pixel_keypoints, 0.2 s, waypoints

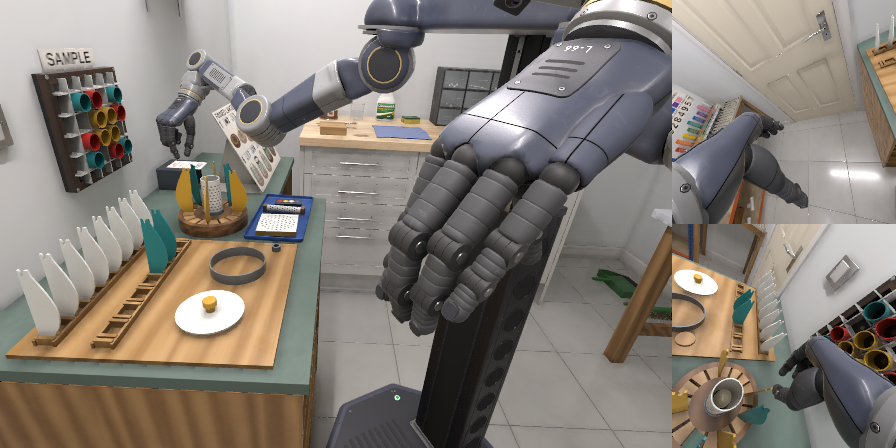R -404 -187 963, -4 92 40, -51 32 -80, 6, tips 15 32 124, 15 62 126, 6 44 74, -10 40 66, -21 39 60. L 87 28 240, -5 89 45, 89 -16 43, 96, tips 15 12 123, 21 -106 124, 4 -106 125, -13 -107 122, -28 -104 102. Base. Camera 485, 5 -89 -44

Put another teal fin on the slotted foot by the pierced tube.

R339324484348395482343397488t500500500i500500500m500500499r500500500l500500500 L681263507690534504559590505 B500500500
